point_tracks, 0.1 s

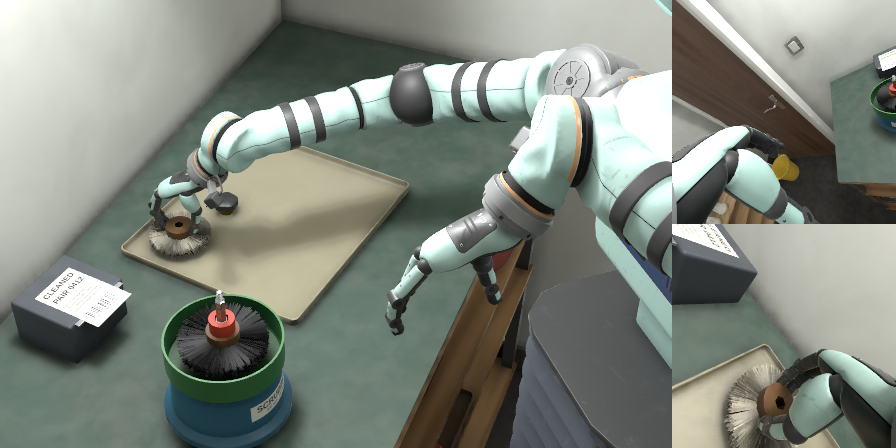R -251 3 1709, 0 76 64, -95 -20 23, 36, tips 13 16 104, 18 64 105, 3 65 105. L 102 77 998, 0 76 64, 95 -19 23, 81, tips 13 10 103, 18 -89 104, 3 -90 105. Base. Camera 1147, 0 -76 -64
0: (170.6, 164.5, 1.632)
1: (194.2, 228.1, 1.703)
2: (161.7, 221.2, 1.716)
3: (0.013, 0.016, 0.104)
4: (0.018, 0.064, 0.105)
5: (0.003, 0.065, 0.105)
10: (454.2, 205.3, 0.920)
11: (494.0, 294.2, 1.009)
12: (393.4, 316.6, 0.986)
13: (0.013, 0.010, 0.103)
14: (0.018, -0.089, 0.104)
15: (0.003, -0.090, 0.105)
base: (0.000, 0.000, 0.000)

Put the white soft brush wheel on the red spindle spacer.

0: (169.5, 159.0, 1.625)
1: (188.9, 222.2, 1.697)
2: (164.8, 217.1, 1.707)
3: (0.015, 0.038, 0.098)
4: (0.017, 0.049, 0.102)
5: (0.003, 0.055, 0.103)
10: (454.4, 205.3, 0.920)
11: (494.1, 294.2, 1.009)
12: (393.6, 316.5, 0.986)
